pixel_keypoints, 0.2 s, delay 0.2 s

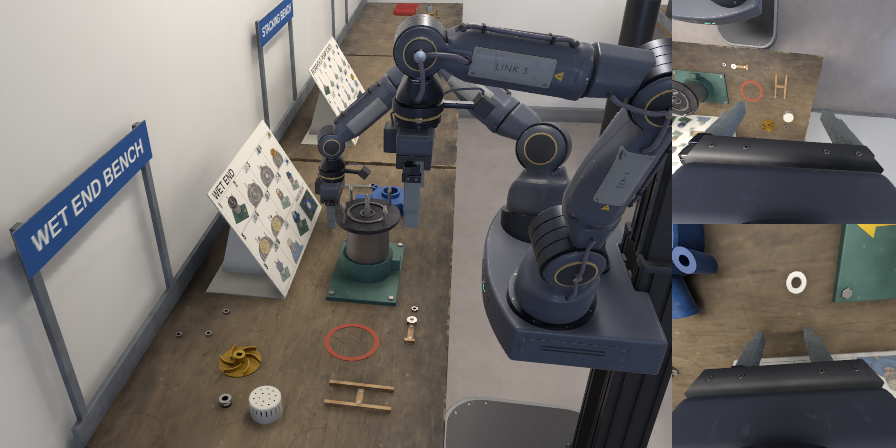R -6 -16 1676, 3 85 52, -17 52 -84, 56. L 115 -38 917, 3 85 52, -18 52 -84, 110. Base. Camera 888, -3 -85 -52

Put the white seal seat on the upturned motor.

R498431498502480498498501498 L580346500 B500500500
